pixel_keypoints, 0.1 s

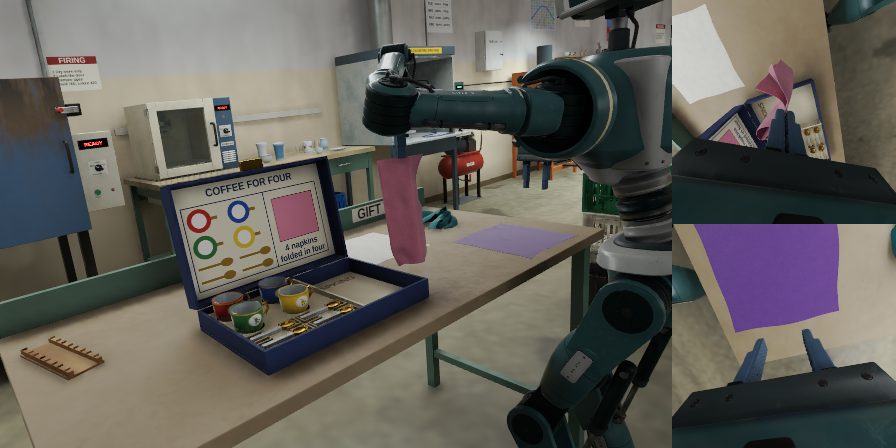R 617 -121 1512, 1 98 19, -63 -14 77, 50. L 150 -165 1133, 9 97 24, 14 23 -96, 2. Base. Camera 449, -10 -97 -24

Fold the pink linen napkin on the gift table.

R699382500 L569312517572391519571390513 B500500500
